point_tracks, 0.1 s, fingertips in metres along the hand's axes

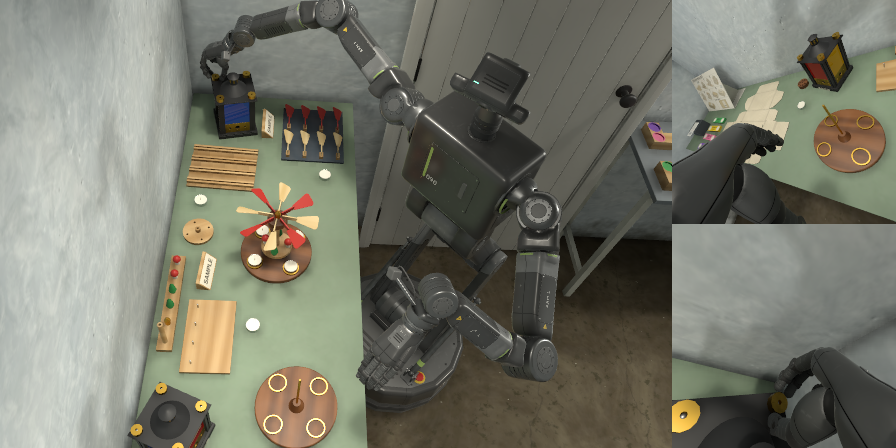R -390 -482 1940, -10 58 81, -94 -32 12, 26, tips 14 27 124, 24 67 125, 6 67 125, -9 40 63, -21 39 56. L 99 298 1319, -10 57 82, 74 -51 45, 96, tips 15 12 123, 21 -106 124, 4 -106 125, -13 -107 122, -28 -104 102. Base. Camera 1521, 10 -57 -81
0: (212.2, 43.7, 1.843)
1: (221.2, 76.2, 1.938)
2: (208.3, 72.1, 1.943)
3 thumb: (0.014, 0.027, 0.124)
4 index: (0.024, 0.067, 0.125)
5 middle: (0.006, 0.067, 0.125)
6 ring: (-0.009, 0.040, 0.063)
7 little: (-0.021, 0.039, 0.056)
10: (389.3, 335.6, 1.221)
11: (397.9, 342.5, 1.345)
12: (361.0, 374.7, 1.293)
13 thumb: (0.015, 0.012, 0.123)
14 index: (0.021, -0.106, 0.124)
15 middle: (0.004, -0.106, 0.125)
16 ring: (-0.013, -0.107, 0.122)
17 little: (-0.028, -0.104, 0.102)
base: (0.000, 0.000, 0.000)

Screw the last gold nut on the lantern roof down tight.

0: (212.2, 44.0, 1.843)
1: (221.8, 75.1, 1.942)
2: (207.6, 73.2, 1.940)
3 thumb: (0.015, 0.027, 0.124)
4 index: (0.024, 0.066, 0.125)
5 middle: (0.006, 0.066, 0.125)
6 ring: (-0.009, 0.040, 0.065)
7 little: (-0.021, 0.039, 0.059)
10: (389.4, 335.6, 1.221)
11: (398.0, 342.6, 1.345)
12: (361.1, 374.8, 1.293)
base: (0.000, 0.000, 0.001)
